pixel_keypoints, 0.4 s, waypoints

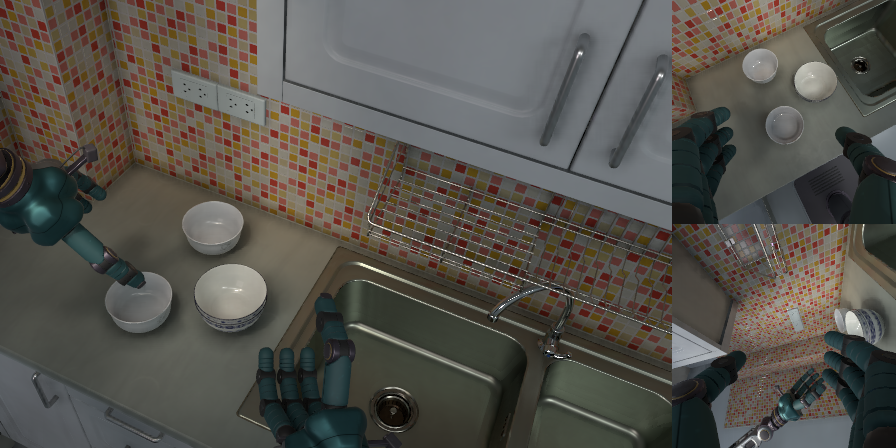R -48 181 1011, -19 -78 59, -40 61 68, 136, tips 0 -81 232, 37 80 235, 0 83 234, -37 84 234. L -423 27 1165, 29 38 88, 62 63 -47, 180, tips 0 105 232, 37 -102 235, 0 -102 234, -37 -102 235. Camera 1156, 8 -70 -71

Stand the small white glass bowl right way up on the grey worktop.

done
